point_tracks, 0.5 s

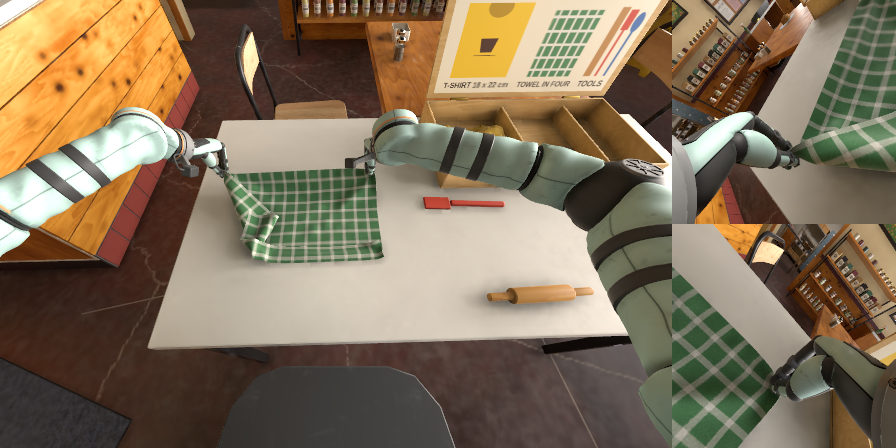R 81 -136 624, -1 51 86, -7 -86 50, 0, tips 10 32 104, 17 36 103, 4 40 106. L -277 -129 619, 1 51 86, -42 78 -46, 0, tips 13 -33 106, 18 -42 105, 3 -40 106. Base. Head 0 46. Camera 1280, 0 -53 -85
0: (375.0, 127.3, 0.520)
1: (368.6, 170.9, 0.618)
2: (367.5, 164.8, 0.629)
3: (0.010, 0.032, 0.104)
4: (0.017, 0.036, 0.103)
5: (0.004, 0.040, 0.106)
10: (198.7, 129.5, 0.516)
11: (219.3, 172.9, 0.615)
12: (224.4, 167.3, 0.624)
13: (0.013, -0.033, 0.106)
14: (0.018, -0.042, 0.105)
15: (0.003, -0.040, 0.106)
base: (0.000, 0.000, 0.000)
head: (-0.001, 0.800)

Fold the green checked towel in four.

0: (385.1, 114.1, 0.469)
1: (375.7, 159.9, 0.574)
2: (374.3, 152.9, 0.582)
3: (0.014, 0.047, 0.099)
4: (0.017, 0.032, 0.101)
5: (0.004, 0.034, 0.103)
10: (185.6, 114.8, 0.467)
11: (213.9, 160.9, 0.572)
12: (219.4, 154.4, 0.579)
13: (0.014, -0.053, 0.099)
14: (0.017, -0.030, 0.101)
15: (0.004, -0.033, 0.103)
